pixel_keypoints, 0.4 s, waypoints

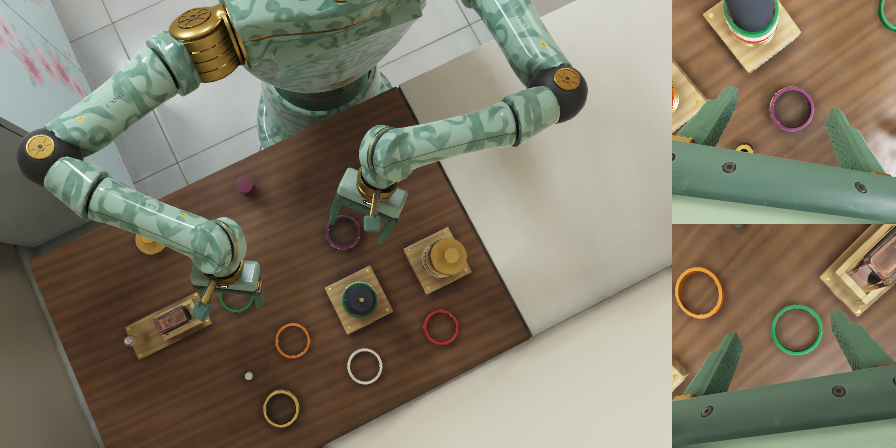R -194 140 1027, -4 51 86, -99 -10 2, 86. L 41 6 1006, -20 56 81, -92 -39 5, 86. Base. Camera 1924, 0 -14 -99

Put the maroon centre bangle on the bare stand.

R387566517422613515368600516 L523455579483489571530526570 B500500500
